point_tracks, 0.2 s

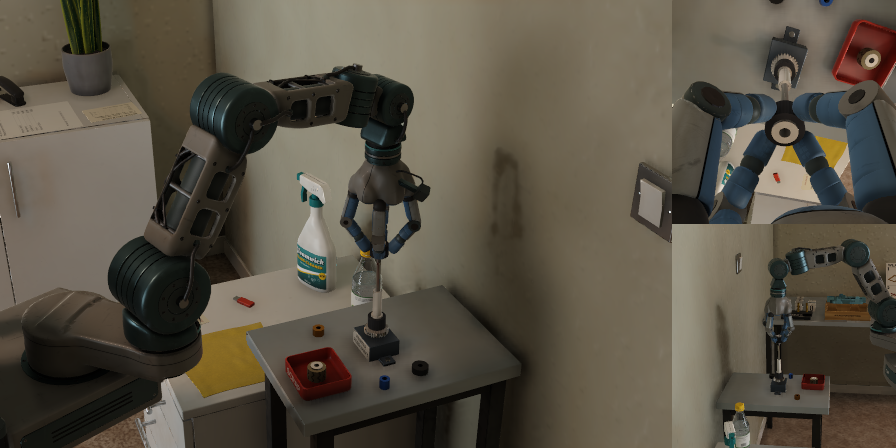R 76 33 1645, -1 88 47, -99 -6 9, 27, tips 0 -22 157, 23 0 157, 0 24 157, -22 0 157. Base. Camera 1028, 1 -88 -47
0: (381.1, 179.2, 1.588)
1: (392.7, 243.2, 1.643)
2: (365.6, 241.6, 1.647)
3: (0.000, -0.022, 0.157)
4: (0.023, 0.000, 0.157)
5: (0.000, 0.024, 0.157)
6: (-0.022, 0.000, 0.157)
base: (0.000, 0.000, 0.000)

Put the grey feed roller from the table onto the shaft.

0: (380.8, 182.6, 1.591)
1: (388.1, 246.2, 1.646)
2: (369.5, 245.1, 1.649)
3: (0.000, -0.013, 0.153)
4: (0.007, 0.002, 0.150)
5: (0.000, 0.010, 0.151)
6: (-0.007, 0.002, 0.150)
